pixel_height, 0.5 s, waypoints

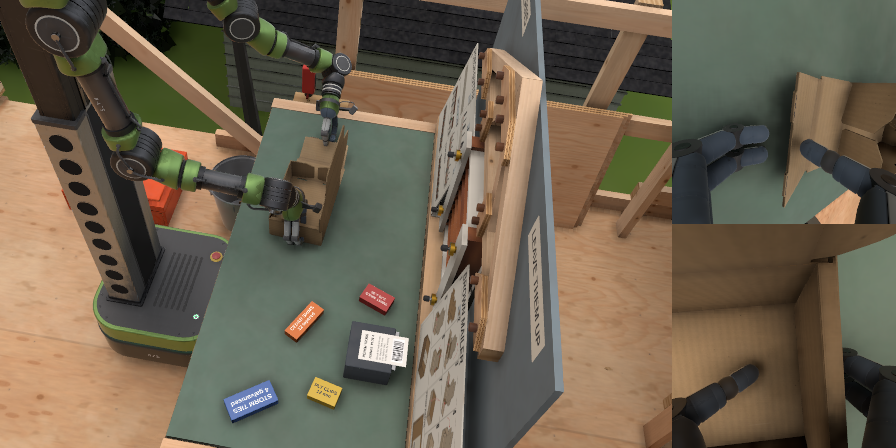R -6 1447 1046, 22 97 -11, -23 -6 -97, 48, tips 0 -33 129, 12 32 131, -12 32 131. L 64 1429 1378, -2 86 -51, -20 -51 -84, 30, tips 0 24 130, 12 -23 131, -12 -23 131. Base. Camera 1472, 5 80 60, 100 -6 0

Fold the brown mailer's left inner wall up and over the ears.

R299234015497500501485t500499503i500493498m500494498 L321159031523499490501t500500500i500500500m500499501 B500500500
